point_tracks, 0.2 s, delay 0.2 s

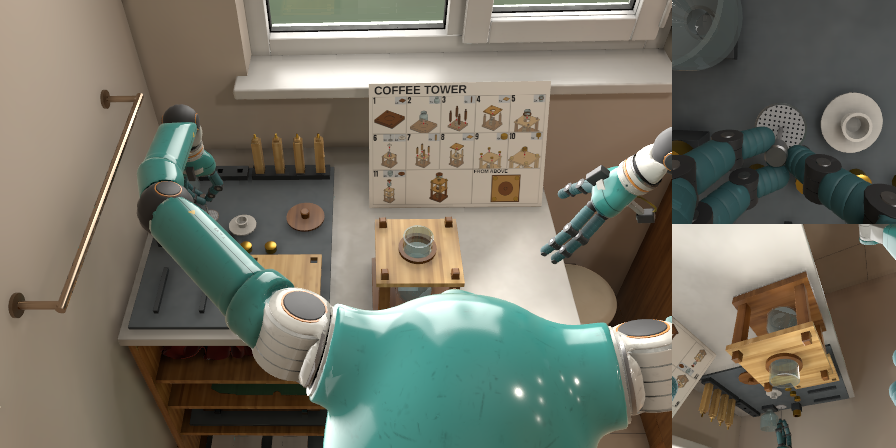R 384 -4 1124, -48 44 76, -35 70 -62, 126, tips 0 -75 146, 12 74 147, -12 74 147. L -301 -64 1500, 4 60 80, 100 -1 -4, 1, tips 0 9 145, 12 -14 147, -12 -4 145. Base. Camera 1971, -4 -68 -74
0: (615.4, 187.0, 1.032)
1: (564.6, 191.8, 1.169)
2: (553.0, 251.5, 1.078)
3: (0.000, -0.075, 0.146)
4: (0.012, 0.074, 0.147)
5: (-0.012, 0.074, 0.147)
10: (192.1, 159.9, 1.404)
11: (207.9, 195.2, 1.500)
12: (199.0, 195.3, 1.501)
13: (0.000, 0.009, 0.145)
14: (0.012, -0.014, 0.147)
15: (-0.012, -0.004, 0.145)
base: (0.000, 0.000, 0.000)

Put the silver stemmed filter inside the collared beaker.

0: (615.5, 187.3, 1.032)
1: (564.7, 192.1, 1.169)
2: (553.1, 251.7, 1.078)
10: (226.7, 150.2, 1.356)
11: (241.1, 188.2, 1.450)
12: (232.1, 188.4, 1.451)
13: (0.000, 0.002, 0.142)
14: (0.012, -0.004, 0.143)
15: (-0.012, -0.001, 0.144)
